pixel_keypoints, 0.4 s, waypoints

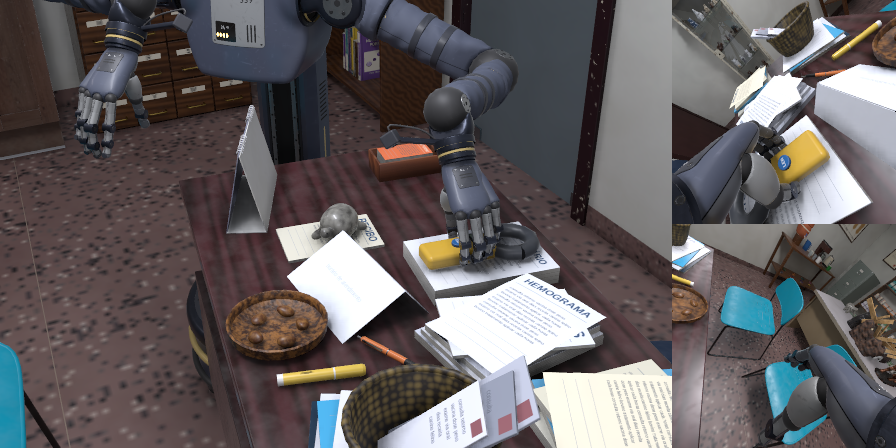R -346 -145 1352, 4 86 51, -38 49 -79, 96, tips 15 -12 123, 21 106 124, 4 106 125, -13 107 122, -28 104 102. L 200 38 1324, 7 86 51, -24 -48 85, 46, tips 15 -16 124, 21 -77 125, 4 -77 125, -12 -76 122, -27 -71 109. Camera 1527, -4 -86 -51

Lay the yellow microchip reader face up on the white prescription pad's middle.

R276262500 L623436500615519502631552499t500503500i500498500m500498500r500498500l500497500
